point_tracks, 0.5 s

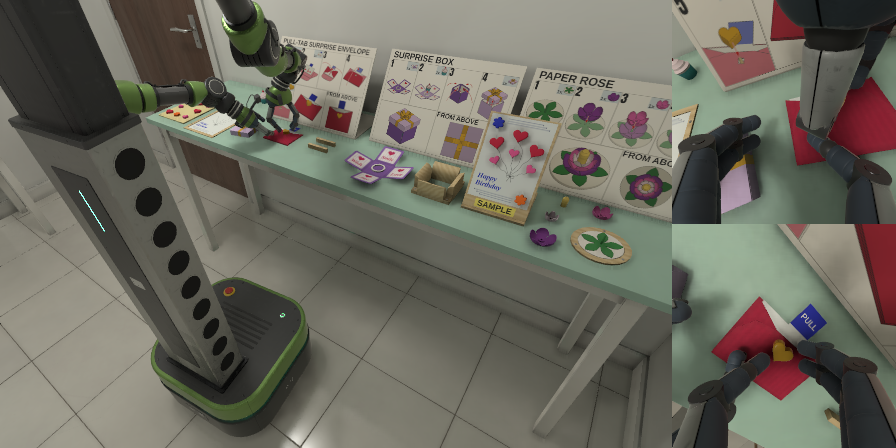R -184 -354 1366, 12 75 65, 96 -24 11, 30, tips 0 -24 145, 12 23 146, -12 23 147. L -260 -356 1377, 41 7 91, 65 68 -35, 50, tips 0 34 145, 12 -33 147, -12 -33 146. Base. Camera 1446, -7 -75 -65
0: (277.4, 93.8, 1.287)
1: (277.8, 127.3, 1.363)
2: (291.2, 124.4, 1.368)
3: (0.000, -0.024, 0.145)
4: (0.012, 0.023, 0.146)
5: (-0.012, 0.023, 0.147)
10: (243.8, 115.2, 1.268)
11: (270.0, 131.8, 1.365)
12: (258.9, 120.6, 1.389)
13: (0.000, 0.034, 0.145)
14: (0.012, -0.033, 0.147)
15: (-0.012, -0.033, 0.146)
base: (0.000, 0.000, 0.000)

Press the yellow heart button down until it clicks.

0: (283.1, 90.7, 1.287)
1: (283.2, 124.4, 1.362)
2: (296.6, 121.5, 1.368)
3: (0.000, -0.024, 0.146)
4: (0.012, 0.022, 0.146)
10: (243.9, 115.6, 1.269)
11: (270.1, 132.4, 1.366)
12: (258.7, 120.8, 1.390)
13: (0.000, 0.035, 0.146)
15: (-0.012, -0.034, 0.147)
